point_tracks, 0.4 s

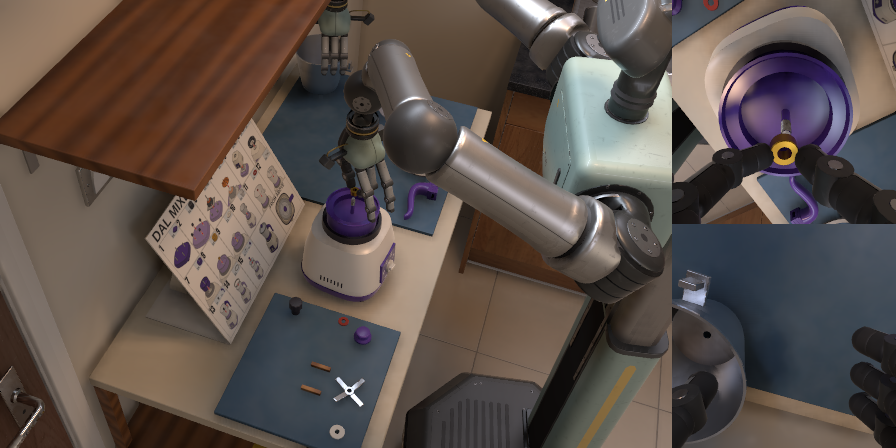R -9 -422 1899, -5 67 74, 7 74 -67, 82, tips 0 -51 145, 23 49 147, 0 49 147, -23 49 147. L 40 -73 1475, -5 67 74, -60 -61 51, 12, tips 0 16 144, 23 -77 145, 0 -14 145, -23 -78 145. Base. Camera 1291, 5 -67 -74
0: (333.6, 14.5, 1.810)
1: (330.0, 44.5, 1.933)
2: (332.6, 68.3, 1.864)
3: (0.000, -0.051, 0.145)
4: (0.023, 0.049, 0.147)
5: (0.000, 0.049, 0.147)
6: (-0.023, 0.049, 0.147)
10: (359.8, 139.9, 1.386)
11: (350.3, 181.0, 1.484)
12: (360.3, 190.5, 1.467)
13: (0.000, 0.016, 0.144)
14: (0.023, -0.077, 0.145)
15: (0.000, -0.014, 0.145)
16: (-0.023, -0.078, 0.145)
base: (0.000, 0.000, 0.000)

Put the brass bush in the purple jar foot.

0: (333.6, 14.6, 1.810)
1: (330.1, 44.5, 1.933)
2: (332.6, 68.4, 1.864)
4: (0.023, 0.050, 0.147)
10: (358.4, 144.6, 1.396)
11: (350.8, 186.8, 1.490)
12: (357.1, 192.9, 1.479)
13: (0.000, 0.009, 0.141)
14: (0.023, -0.077, 0.146)
15: (0.000, -0.005, 0.141)
